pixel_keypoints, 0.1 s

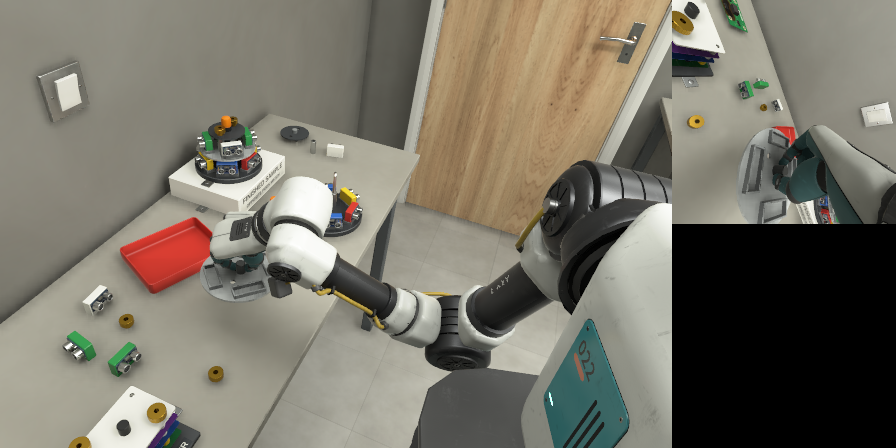R -158 70 815, -4 44 90, -100 -9 -1, 2, tips 15 36 124, 16 62 125, 7 45 63, -10 42 56, -22 41 51. Base. Camera 737, 7 -78 -63

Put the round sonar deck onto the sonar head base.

R396516501411561501401560501t501511497i501490497m500500500r500500500l501499501 B496486500
